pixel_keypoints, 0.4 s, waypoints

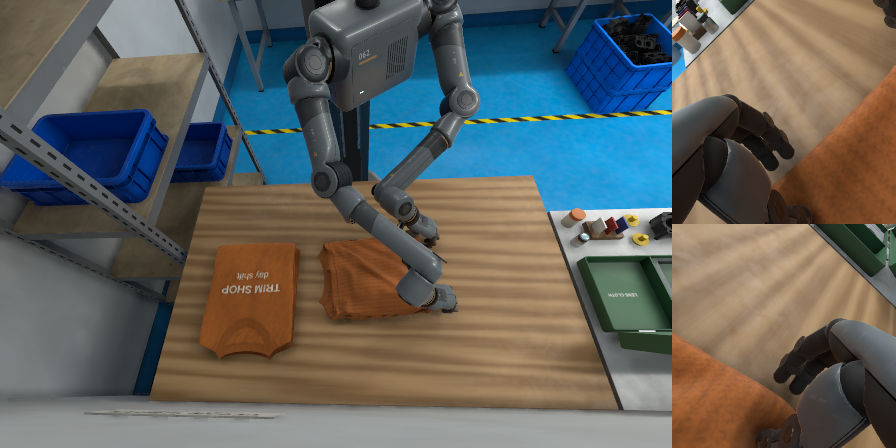R 289 229 913, -1 48 88, 100 -3 3, 45, tips 17 16 124, 26 78 125, 6 78 125, -15 78 121. L 271 59 1005, -1 47 88, -99 -10 4, 44, tips 17 -17 124, 26 -77 125, 6 -77 125, -15 -78 121. Base. Camera 957, -8 -48 -87

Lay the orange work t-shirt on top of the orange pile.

R608595501585613501603611501t500501500i500500500m500501500r500500500 L590501503572525503588527503t500501500i500500500m500499500r500499500 B500500500
